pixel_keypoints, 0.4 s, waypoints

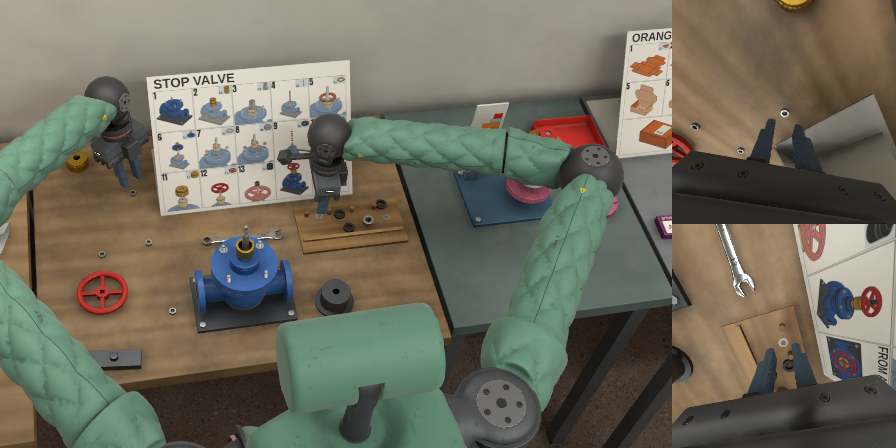R -32 -45 2062, -10 61 79, -16 -79 59, 23. L -435 -99 2057, 7 71 70, 63 -58 52, 25. Base. Camera 2437, 10 -61 -79

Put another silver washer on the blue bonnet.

R489425510 L282364500303420500287438500 B500500500
